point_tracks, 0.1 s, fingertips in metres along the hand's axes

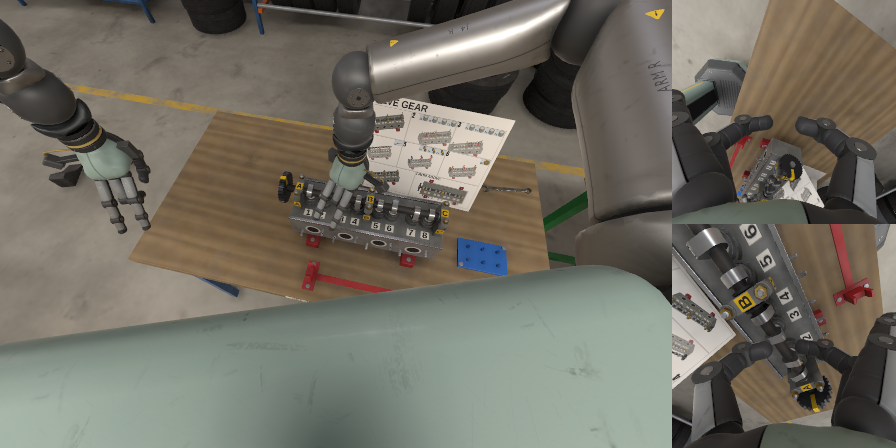R 33 -73 660, 1 45 89, -60 72 -35, 23, tips 0 -21 129, 23 100 131, 0 19 130, -23 102 129. L -426 -79 577, -1 44 90, -17 -88 44, 23, tips 0 21 129, 23 -103 129, 0 -19 131, -23 -102 129. Base. Camera 782, 0 -44 -90
0: (350.1, 163.7, 0.552)
1: (353.0, 188.8, 0.667)
2: (343.1, 200.2, 0.652)
3 thumb: (0.000, -0.021, 0.129)
4 index: (0.023, 0.100, 0.131)
5 middle: (0.000, 0.019, 0.130)
6 ring: (-0.023, 0.102, 0.129)
10: (100.8, 150.2, 0.469)
11: (145.4, 179.8, 0.586)
12: (142.5, 195.8, 0.568)
13 thumb: (0.000, 0.021, 0.129)
14 index: (0.023, -0.103, 0.129)
15 middle: (0.000, -0.019, 0.131)
16 ring: (-0.023, -0.102, 0.129)
base: (0.000, 0.000, 0.000)

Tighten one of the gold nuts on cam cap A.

0: (328.3, 160.2, 0.558)
1: (334.2, 185.3, 0.674)
2: (325.5, 197.5, 0.657)
4 index: (0.023, 0.104, 0.128)
6 ring: (-0.023, 0.102, 0.130)
10: (100.7, 150.3, 0.470)
11: (145.3, 179.9, 0.587)
12: (142.4, 195.8, 0.568)
15 middle: (0.000, -0.020, 0.131)
